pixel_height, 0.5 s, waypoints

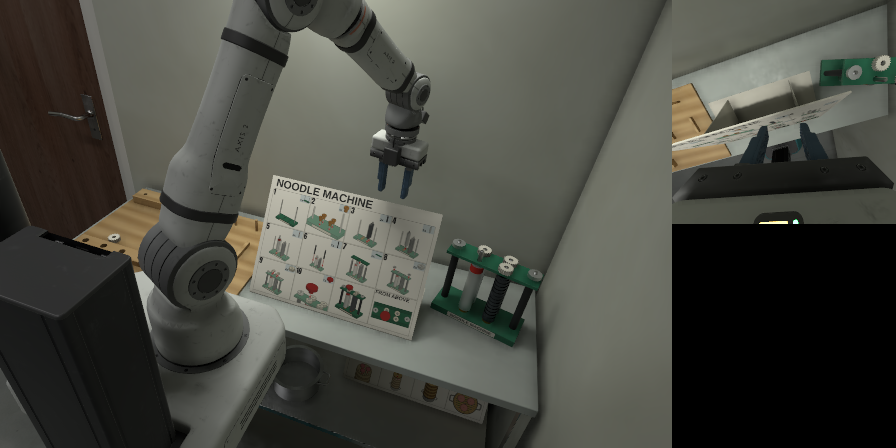R 160 503 864, 1 100 0, 85 -1 -52, 44. Base. Camera 814, 4 57 82, 100 -6 0

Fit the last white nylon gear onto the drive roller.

R302183287500496500500
